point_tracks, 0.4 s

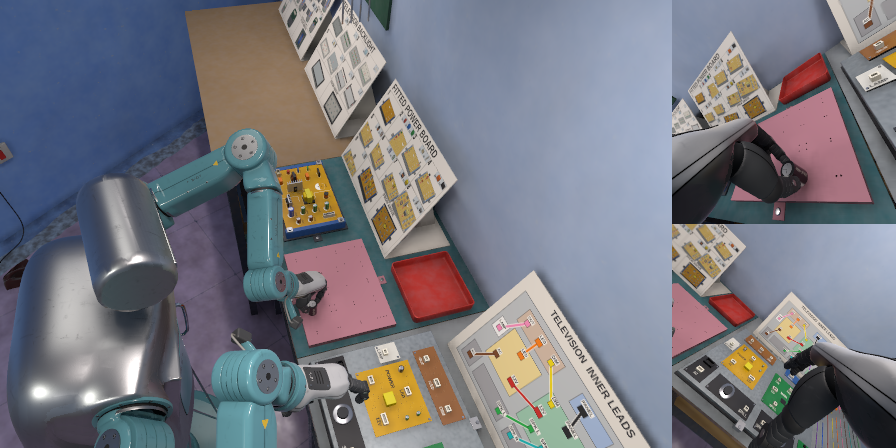R -21 287 799, -3 65 76, 96 -19 20, 96, tips 15 -12 123, 21 106 124, 4 106 125. L -57 190 1162, -1 63 78, -69 56 -46, 8, tips 15 -31 124, 15 -65 125, 7 -43 69. Base. Camera 1916, 3 -65 -76
0: (322.8, 369.0, 0.707)
1: (286.7, 409.5, 0.787)
2: (355.8, 390.7, 0.811)
3: (0.015, -0.012, 0.123)
4: (0.021, 0.106, 0.124)
5: (0.004, 0.106, 0.125)
10: (309.2, 275.6, 1.069)
11: (306.5, 307.1, 1.156)
12: (315.0, 299.5, 1.169)
13: (0.015, -0.031, 0.124)
14: (0.015, -0.065, 0.125)
15: (0.007, -0.043, 0.069)
base: (0.000, 0.000, 0.000)

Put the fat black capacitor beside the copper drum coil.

0: (322.7, 369.0, 0.707)
1: (286.7, 409.5, 0.787)
2: (355.7, 390.7, 0.811)
10: (309.1, 268.6, 1.049)
11: (307.6, 300.1, 1.138)
12: (313.7, 294.7, 1.147)
13: (0.017, -0.047, 0.119)
14: (0.018, -0.050, 0.120)
15: (0.007, -0.043, 0.065)
